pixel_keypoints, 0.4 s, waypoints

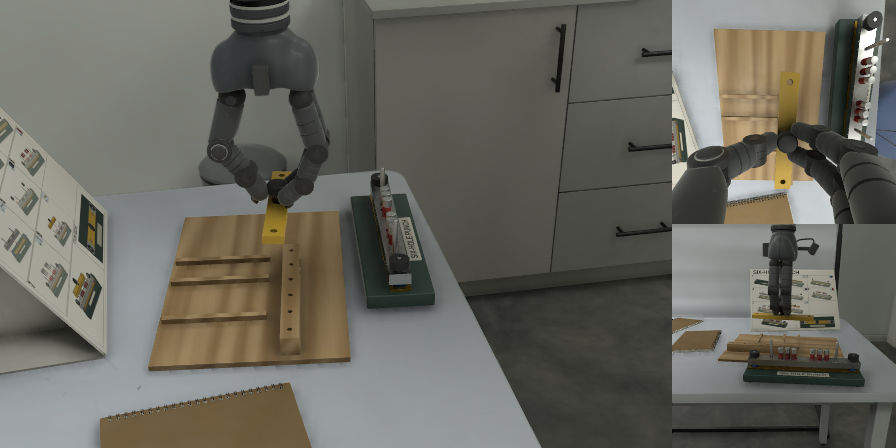R -69 -45 963, 4 88 48, 100 -3 -2, 11, tips 0 -17 176, 15 18 178, -15 15 177. Camera 553, -3 -88 -48

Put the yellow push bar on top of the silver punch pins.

R521234542517385539533384540t500517492i500484494m500488495
